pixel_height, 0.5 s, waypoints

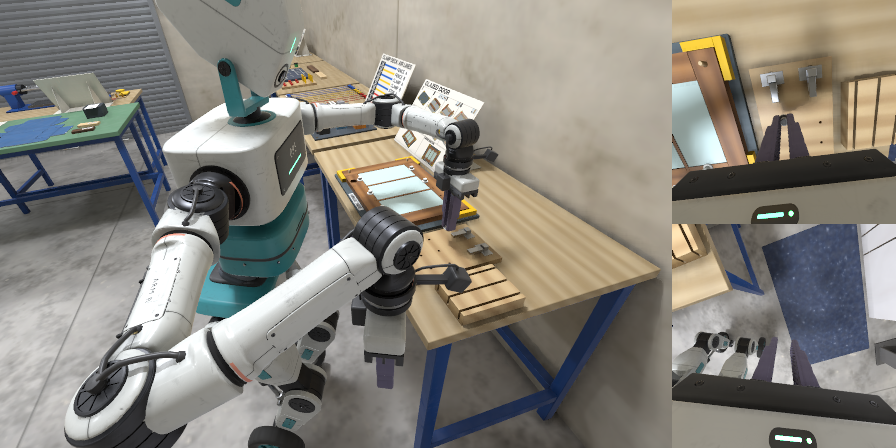R 41 493 292, 0 100 0, -17 0 -98, 24. L 272 564 757, 0 100 -1, 28 -1 -96, 13. Base. Camera 629, -4 58 81, 100 7 0

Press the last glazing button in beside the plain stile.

R385369135500500500500 L441182084501500501487 B500500500
